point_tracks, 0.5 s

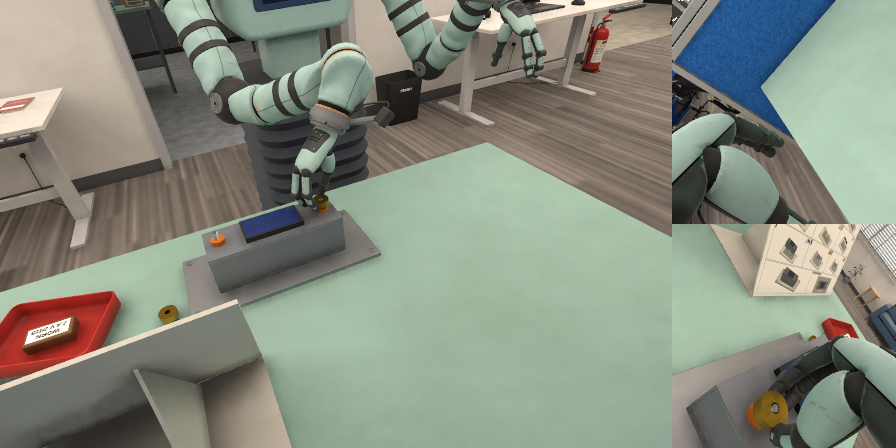R -29 -40 632, 9 80 60, -71 47 -53, 13, tips 1 26 102, 18 53 105, 3 51 103. L 355 -316 764, 9 79 60, -40 -52 75, 81, tips 13 10 103, 18 -89 104, 3 -90 105. Base. Camera 1293, -9 -79 -60
0: (308.6, 131.0, 0.560)
1: (324.9, 194.5, 0.641)
2: (310.3, 203.3, 0.623)
3: (0.001, 0.026, 0.102)
4: (0.018, 0.053, 0.105)
5: (0.003, 0.051, 0.103)
10: (524.0, -2.9, 0.691)
11: (493.6, 60.7, 0.801)
12: (531.2, 71.4, 0.726)
13: (0.013, 0.010, 0.103)
14: (0.018, -0.089, 0.104)
15: (0.003, -0.090, 0.105)
base: (0.000, 0.000, 0.000)

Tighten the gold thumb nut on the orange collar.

0: (310.8, 130.7, 0.559)
1: (333.3, 190.5, 0.647)
2: (306.5, 206.9, 0.615)
3: (0.012, 0.011, 0.104)
4: (0.018, 0.067, 0.105)
5: (0.003, 0.068, 0.105)
10: (525.0, -2.4, 0.691)
11: (494.3, 61.1, 0.801)
12: (532.0, 71.9, 0.726)
base: (0.000, 0.000, 0.001)
